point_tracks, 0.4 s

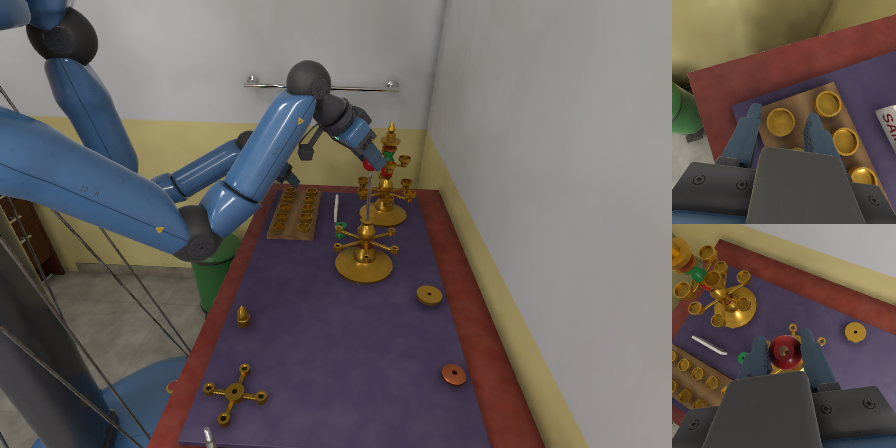R 76 -137 776, 55 44 71, 55 46 -70, 36. L -153 -139 1184, 35 33 88, 84 30 -45, 48. Base. Camera 596, 2 -84 -54
0: (340.8, 122.5, 0.690)
1: (363.2, 154.1, 0.796)
2: (379.5, 163.0, 0.757)
10: (268.7, 162.1, 1.078)
11: (295.9, 182.5, 1.168)
12: (279.3, 177.2, 1.199)
base: (0.000, 0.000, 0.000)

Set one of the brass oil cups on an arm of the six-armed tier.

0: (340.6, 136.6, 0.704)
1: (367.5, 168.6, 0.797)
2: (373.6, 172.2, 0.782)
10: (271.3, 169.7, 1.101)
11: (297.9, 189.3, 1.190)
12: (281.6, 183.8, 1.221)
